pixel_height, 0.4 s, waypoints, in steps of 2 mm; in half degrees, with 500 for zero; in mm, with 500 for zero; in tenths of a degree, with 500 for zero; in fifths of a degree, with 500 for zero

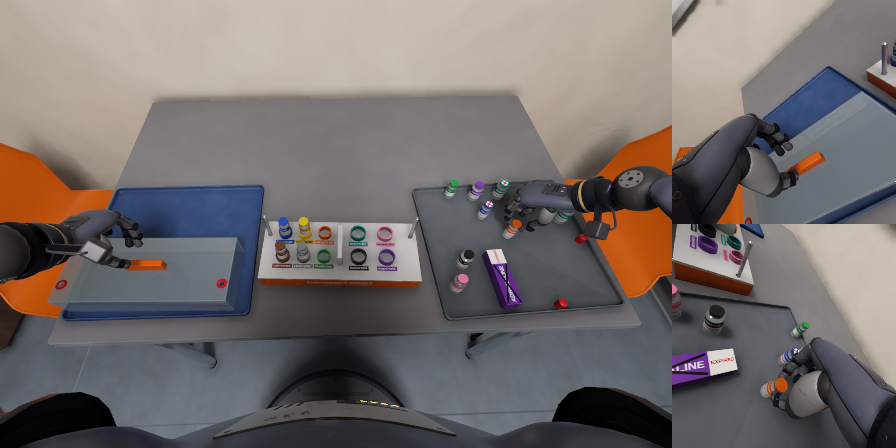R 404 591 375, 0 100 0, -75 0 66, 6, tips 15 30 124, 16 59 125, 6 43 74, -10 40 65, -21 39 59. L -382 512 263, 0 100 0, 1 0 -100, 26, tips 15 -26 124, 24 -67 125, 7 -67 126, -10 -40 66, -21 -39 60. Base. Head -1 58. Camera 1377, 0 85 53, 100 0 0

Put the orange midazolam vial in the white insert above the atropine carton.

R518219400500500500494t501512497i502490497m500500496r500500496l501500496 L127251433t500501500i500500500m500500500r500500500l500500500 B500500500 E500500
